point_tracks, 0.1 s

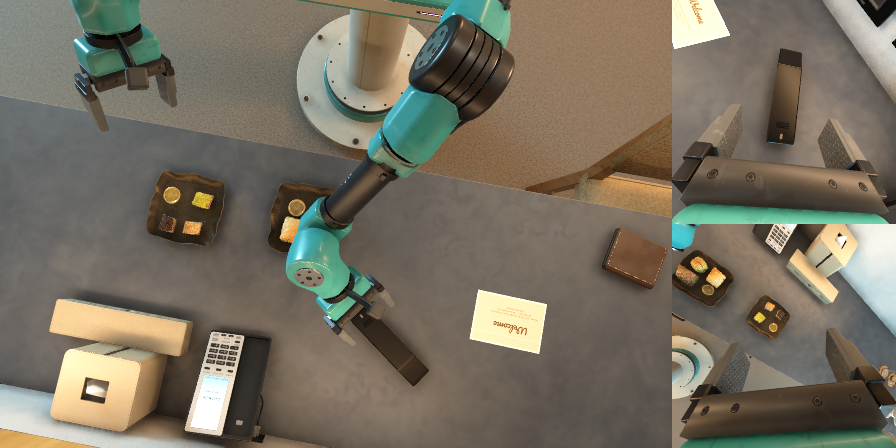R -293 -171 715, -5 70 71, -75 44 -49, 94. L 59 181 959, 52 63 57, -72 69 -10, 94. Camera 1058, 0 -12 -99
0: (110.4, 23.2, 0.629)
1: (169.1, 92.7, 0.743)
2: (93.9, 118.2, 0.687)
10: (332.7, 281.5, 0.890)
11: (344.2, 337.2, 0.953)
12: (386.0, 295.6, 0.965)

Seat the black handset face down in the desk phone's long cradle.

10: (333.7, 283.7, 0.898)
11: (345.1, 338.8, 0.961)
12: (386.6, 297.6, 0.972)
